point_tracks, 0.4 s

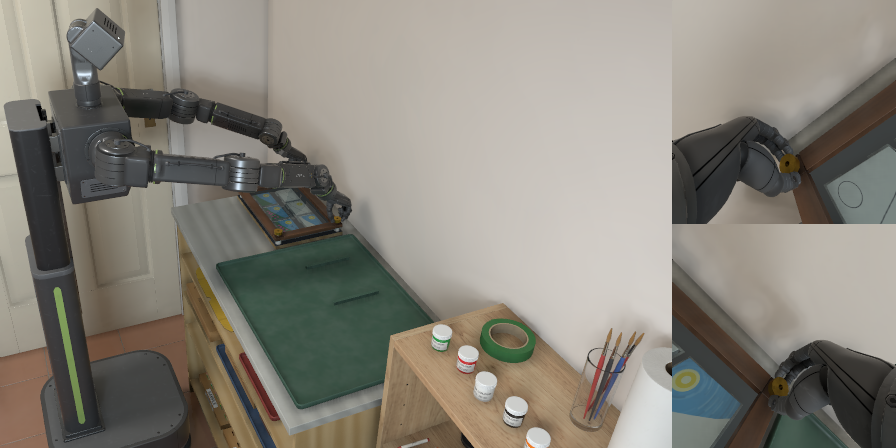R 4 -18 2142, -6 85 52, 86 -22 46, 19, tips 12 24 104, 20 55 105, 5 55 104, -8 34 55, -18 33 49. L -136 -169 2374, -6 85 52, -86 22 -46, 20, tips 13 -22 104, 20 -55 105, 5 -55 105, -8 -34 55, -18 -33 50. Base. Camera 2000, 6 -85 -52
0: (338.5, 183.7, 2.080)
1: (330.8, 218.7, 2.133)
2: (341.4, 216.1, 2.151)
3: (0.012, 0.024, 0.104)
4: (0.020, 0.055, 0.105)
5: (0.005, 0.055, 0.104)
6: (-0.008, 0.034, 0.055)
7: (-0.018, 0.033, 0.049)
10: (296.9, 142.9, 2.311)
11: (290.8, 175.5, 2.364)
12: (301.1, 173.2, 2.383)
13: (0.013, -0.022, 0.104)
14: (0.020, -0.055, 0.105)
15: (0.005, -0.055, 0.105)
16: (-0.008, -0.034, 0.055)
17: (-0.018, -0.033, 0.050)
base: (0.000, 0.000, 0.000)

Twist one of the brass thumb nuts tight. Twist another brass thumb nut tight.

0: (338.4, 183.5, 2.080)
1: (333.0, 217.5, 2.140)
2: (339.4, 216.8, 2.146)
3: (0.017, 0.056, 0.089)
4: (0.017, 0.038, 0.099)
5: (0.004, 0.040, 0.098)
6: (-0.008, 0.034, 0.052)
7: (-0.017, 0.033, 0.046)
10: (296.6, 142.8, 2.312)
11: (292.6, 174.5, 2.371)
12: (298.7, 173.9, 2.377)
13: (0.016, -0.052, 0.091)
14: (0.017, -0.039, 0.099)
15: (0.005, -0.040, 0.098)
16: (-0.008, -0.034, 0.051)
17: (-0.017, -0.033, 0.047)
